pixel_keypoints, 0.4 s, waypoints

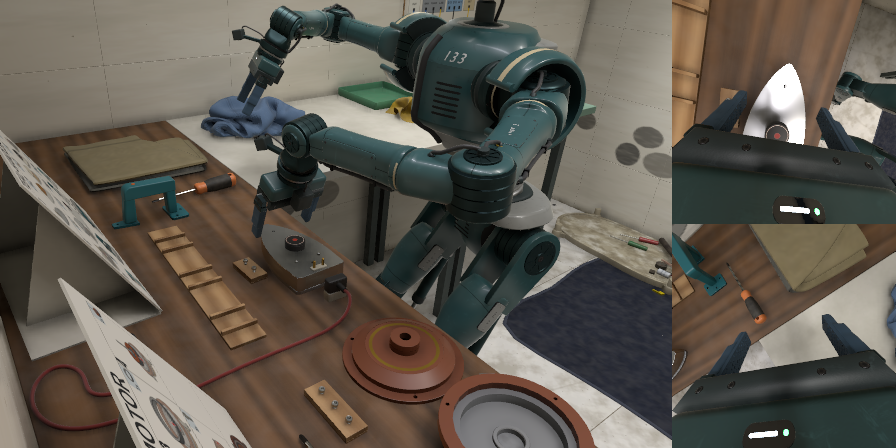R -219 -291 1306, -51 81 30, -26 -47 85, 100. L -101 -4 1021, -25 66 71, 80 -27 53, 98. Base. Camera 558, 4 -88 -48

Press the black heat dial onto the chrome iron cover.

R432252500 L458437507472492505417516506 B500500500
